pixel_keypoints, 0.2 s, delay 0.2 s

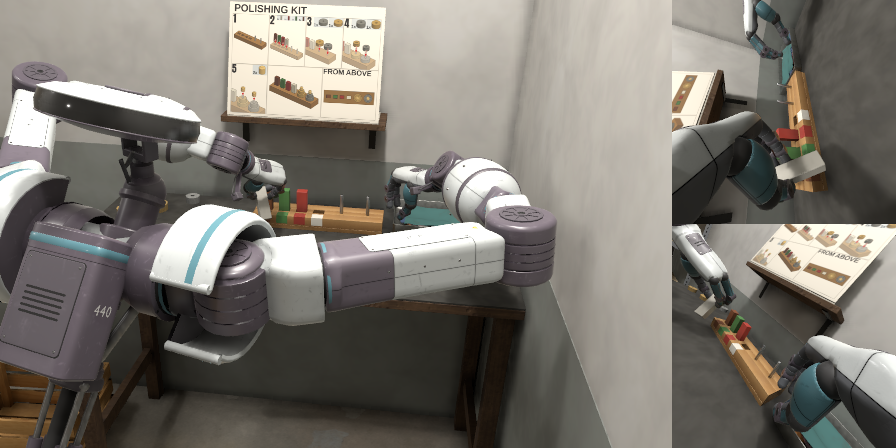R 163 -43 1686, -21 69 69, -43 -70 57, 25, tips 21 35 153, 30 80 155, 5 81 154. L -201 -83 1715, -26 39 88, -91 19 -36, 25, tips 21 -35 153, 30 -80 155, 6 -81 154. Base. Camera 1582, 3 -90 -43

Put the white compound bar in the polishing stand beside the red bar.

R573425500t500500500m501501500 L449435492438453501450452495t502484496i500512497m500505498 B500500500
